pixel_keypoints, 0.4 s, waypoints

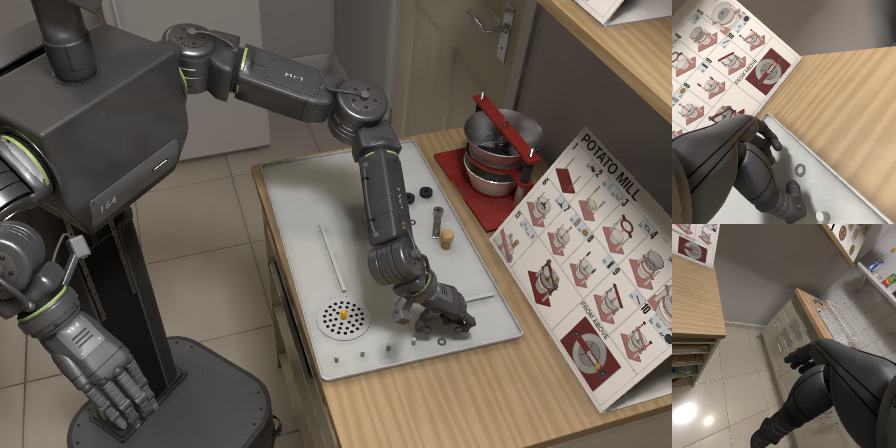R -257 191 792, -1 71 70, 84 39 -38, 81, tips 13 -10 103, 18 89 104, 3 90 105, -11 90 102, -24 88 86. L 192 194 1200, 0 71 70, -100 1 -1, 26, tips 13 -11 91, 14 -64 92, 5 -37 62, -9 -34 56, -18 -33 51. Base. Camera 1012, 0 -71 -70

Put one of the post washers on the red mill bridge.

R258648500253710500314771500 L613603508595666508615666508t500493499i500505500m500500500r500500500l500500500 B500500500
